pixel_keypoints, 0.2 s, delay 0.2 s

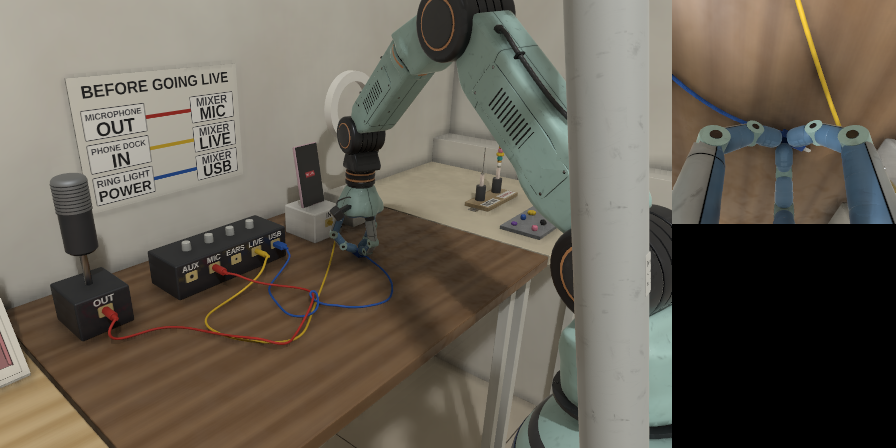R 49 58 1127, 0 93 37, -47 -33 82, 7, tips 0 -12 133, 11 6 133, -10 6 132. Base. Camera 493, 0 -93 -38

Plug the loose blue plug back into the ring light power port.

R527460505530544502522535507t500500500i500500500m498501502 B500500500
